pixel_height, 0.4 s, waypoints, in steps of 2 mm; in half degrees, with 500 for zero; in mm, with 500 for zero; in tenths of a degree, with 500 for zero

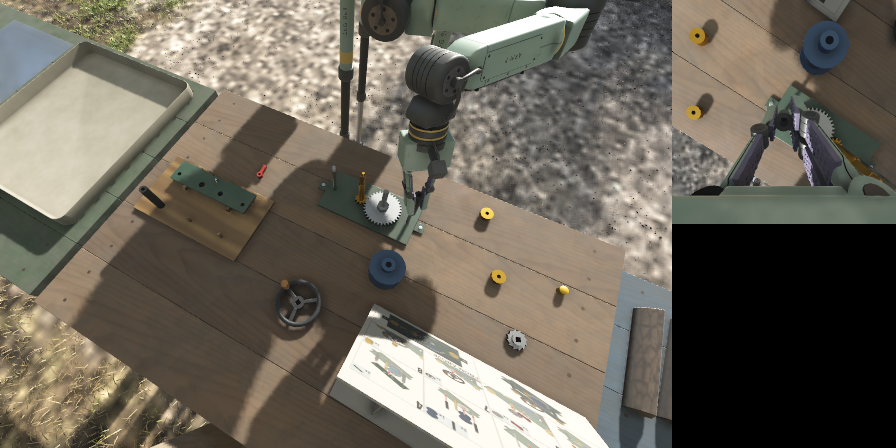R 150 566 307, 4 93 -35, -100 1 -8, 16. Base. Camera 1496, -2 91 41, 100 2 0

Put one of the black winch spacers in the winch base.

R411211441500500500484 B500500500
